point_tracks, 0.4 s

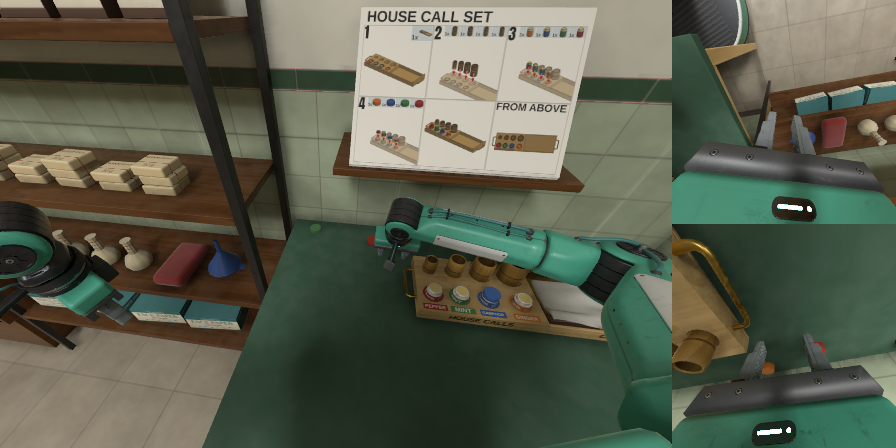R 162 84 744, 6 47 88, -98 -13 14, 55. L -389 158 458, -1 67 74, -88 -35 31, 24. Base. Head -8 40. Camera 1415, 0 -76 -64
0: (397.2, 234.3, 0.638)
1: (404.3, 254.0, 0.739)
2: (378.1, 250.2, 0.750)
10: (64.6, 276.5, 0.369)
11: (109.2, 305.8, 0.465)
12: (124.3, 317.2, 0.451)
base: (0.000, 0.000, 0.000)
head: (-0.139, 0.698)

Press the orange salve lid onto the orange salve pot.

0: (405.9, 222.5, 0.694)
1: (411.6, 243.1, 0.793)
2: (387.1, 239.3, 0.804)
10: (64.4, 276.6, 0.369)
11: (109.0, 305.9, 0.465)
12: (124.1, 317.2, 0.451)
